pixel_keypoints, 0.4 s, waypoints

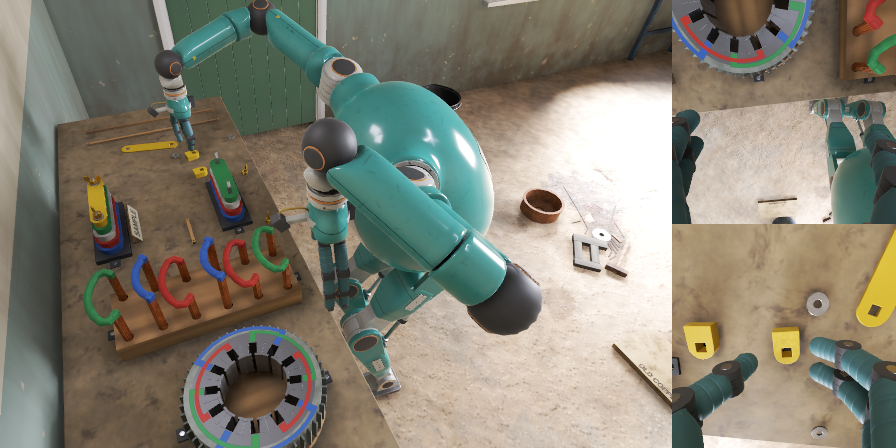R -440 -245 1349, -3 72 69, -55 -59 59, 41, tips 0 -30 145, 12 28 146, -12 28 146. L -16 67 753, -3 71 70, -25 -68 69, 126, tips 0 75 145, 12 -74 147, -12 -74 147. Base. Camera 846, 3 -71 -70

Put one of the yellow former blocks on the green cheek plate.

R346339524359399521350383524t500500500i500500500m500500500 L490480500
